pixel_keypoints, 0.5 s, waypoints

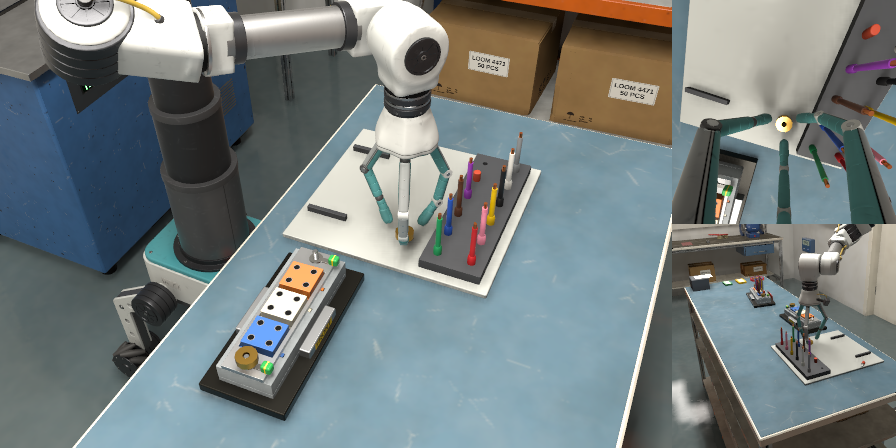R 100 0 1061, 5 74 67, 80 37 -47, 43, tips 0 -28 199, 24 14 200, -24 14 199. Base. Camera 754, -5 -74 -67

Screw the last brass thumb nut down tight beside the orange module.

R568411508552497505582517510t500504500i494497500m504498500 B500500500
